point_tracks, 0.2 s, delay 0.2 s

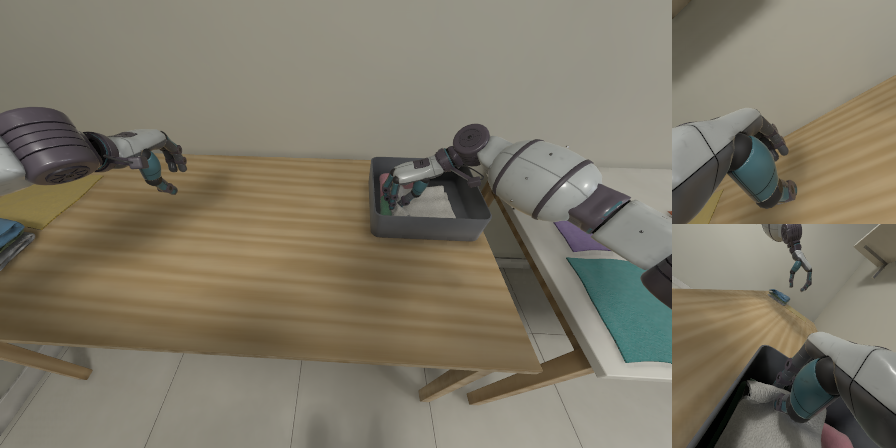R 178 -66 770, -25 62 74, -97 -20 -15, 4, tips 21 40 153, 34 63 155, 5 64 157. L -388 -114 607, -1 44 90, 4 90 -44, 44, tips 21 -26 153, 30 -90 154, 6 -91 154. Base. Head 0 49. Camera 1395, 0 -66 -75
0: (412.0, 170.7, 0.681)
1: (397.0, 202.1, 0.772)
2: (389.8, 200.4, 0.768)
3: (0.021, 0.040, 0.153)
4: (0.034, 0.063, 0.155)
5: (0.005, 0.064, 0.157)
10: (138.7, 138.6, 0.499)
11: (169.9, 186.9, 0.593)
12: (176.4, 165.1, 0.621)
13: (0.021, -0.026, 0.153)
14: (0.030, -0.090, 0.154)
15: (0.006, -0.091, 0.154)
base: (0.000, 0.000, 0.000)
head: (-0.001, 0.851)

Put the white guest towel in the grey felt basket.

0: (411.1, 169.9, 0.679)
1: (400.4, 202.5, 0.772)
2: (385.6, 199.2, 0.765)
3: (0.021, 0.031, 0.153)
4: (0.029, 0.084, 0.155)
5: (0.006, 0.083, 0.155)
10: (138.7, 138.6, 0.499)
11: (169.8, 186.9, 0.593)
12: (176.5, 165.1, 0.621)
13: (0.021, -0.025, 0.153)
